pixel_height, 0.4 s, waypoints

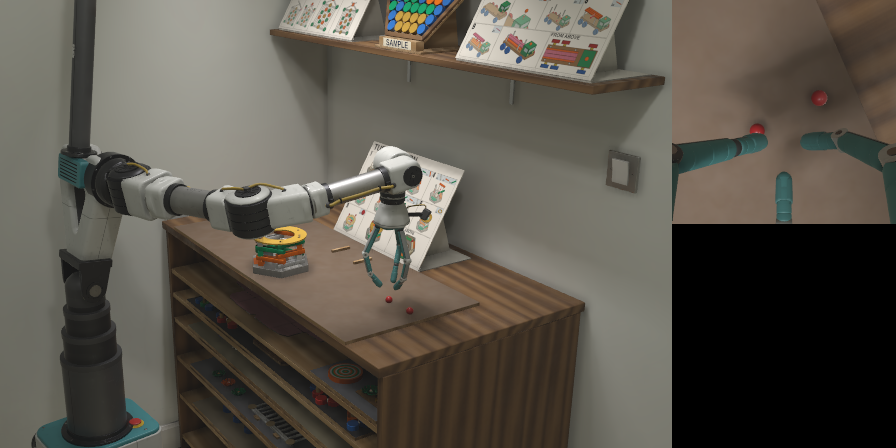R 129 787 1918, -1 100 0, -41 0 -91, 34, tips 0 -24 200, 20 12 200, -20 12 200. Base. Camera 863, 0 32 95, 100 0 0

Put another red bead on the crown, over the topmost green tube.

R409300040499500499499t500500500i500500500m500501500 B500500500
